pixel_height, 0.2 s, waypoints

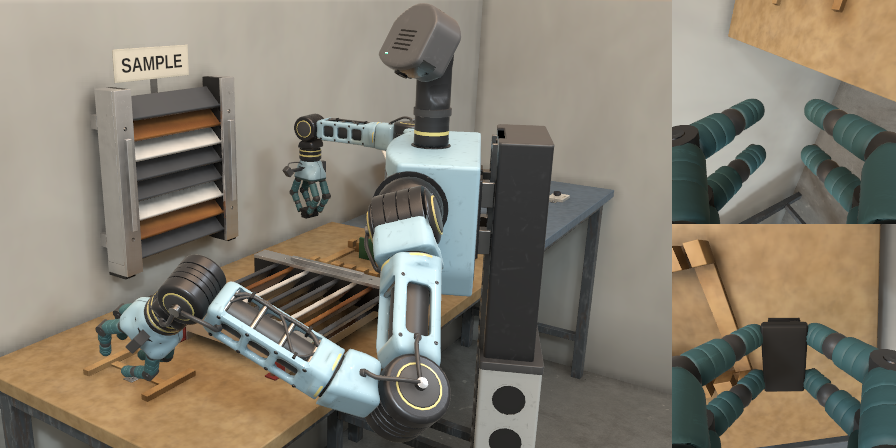R -65 561 1987, 0 100 0, -70 -1 71, 23, tips 18 -19 130, 19 20 131, -19 20 131, -19 -20 131. L -301 503 999, -56 65 51, 70 70 -12, 26, tips 19 21 131, 19 -21 131, -19 -21 131, -19 21 131. Base. Camera 694, 0 29 96, 100 -1 0

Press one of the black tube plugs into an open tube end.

R309205137500500500485t500523490i500464480m500462479r500536480 L125350191500500500501t500500500i500499500m500500500r500500500 B500500500
